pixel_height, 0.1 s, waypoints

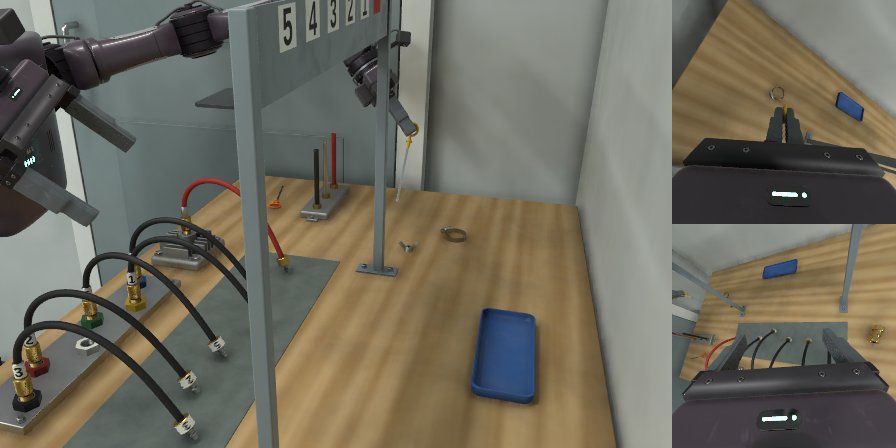R -239 210 606, 71 68 19, -7 33 -94, 110. L 132 303 1121, 55 76 -34, 0 -41 -91, 4. Base. Camera 493, 0 40 91, 100 0 0

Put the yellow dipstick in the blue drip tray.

R103173282 L408127190500500500496 B542546401
